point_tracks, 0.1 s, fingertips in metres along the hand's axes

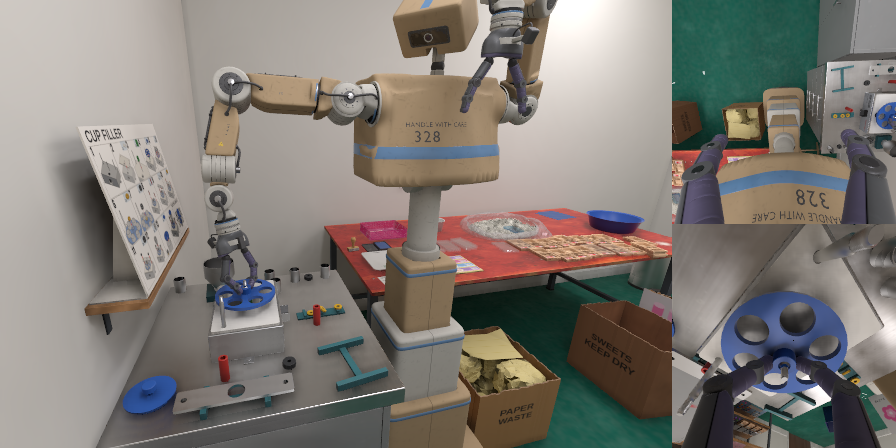R -238 162 856, 21 96 17, 53 -26 80, 21, tips 0 -19 146, 0 19 146. L 350 -259 727, 0 95 30, -97 8 -24, 126, tips 0 75 146, 0 -74 147. Base. Camera 1409, 0 -95 -30
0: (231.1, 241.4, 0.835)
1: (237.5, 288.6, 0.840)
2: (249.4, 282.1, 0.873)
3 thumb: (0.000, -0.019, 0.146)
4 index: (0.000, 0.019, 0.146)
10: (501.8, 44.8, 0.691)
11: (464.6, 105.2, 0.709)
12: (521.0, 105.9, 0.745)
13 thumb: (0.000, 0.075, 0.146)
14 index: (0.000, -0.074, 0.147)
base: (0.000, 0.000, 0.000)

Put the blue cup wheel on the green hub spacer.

0: (231.1, 241.2, 0.835)
1: (239.6, 287.2, 0.846)
2: (247.2, 283.1, 0.866)
3 thumb: (0.000, -0.011, 0.143)
4 index: (0.000, 0.007, 0.142)
10: (501.7, 44.9, 0.691)
11: (464.5, 105.3, 0.709)
12: (520.9, 105.9, 0.745)
